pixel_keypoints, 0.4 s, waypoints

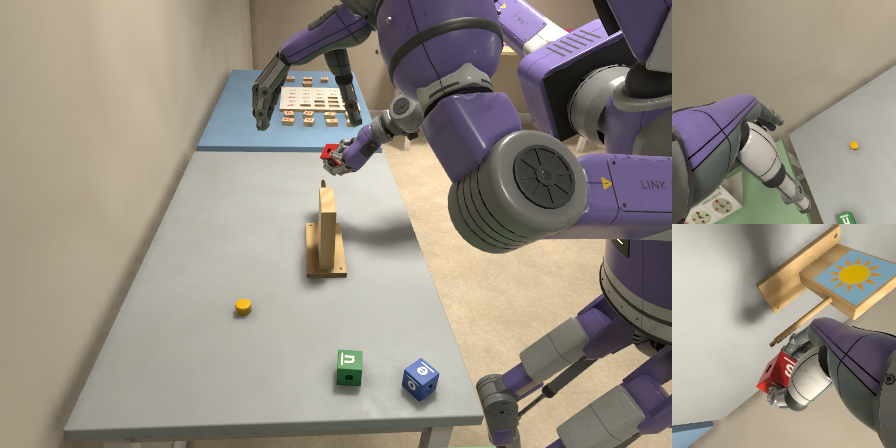R -5 -173 1164, -70 -13 70, -38 90 -22, 37, tips 17 21 124, 24 73 125, 6 72 125, -10 43 55. L -33 -139 601, -4 84 53, 100 0 8, 96, tips 15 12 123, 21 -106 124, 4 -106 125, -13 -107 122. Base. Camera 655, 4 -84 -53

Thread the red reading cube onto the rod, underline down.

R537408560496389524493413535t500520495i498490498m500492498r500499501 L475189500 B500500500
